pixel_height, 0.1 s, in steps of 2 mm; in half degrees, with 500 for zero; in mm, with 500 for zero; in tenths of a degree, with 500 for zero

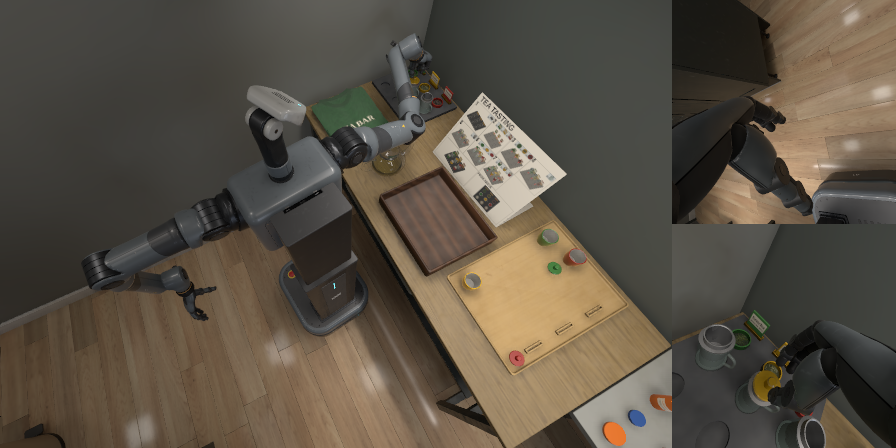R 321 1005 1199, -1 100 5, 75 -2 66, 31, tips 17 22 124, 26 70 125, 6 70 125, -13 42 61. L -594 1317 250, 50 85 14, 44 -40 81, 96, tips 17 13 122, 29 -106 123, 6 -107 125, -18 -107 121. Base. Camera 2000, -4 91 41, 100 4 0

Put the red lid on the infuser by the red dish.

R417069513500500500501i500501500m500501500r500499504 L207300341 B500500500
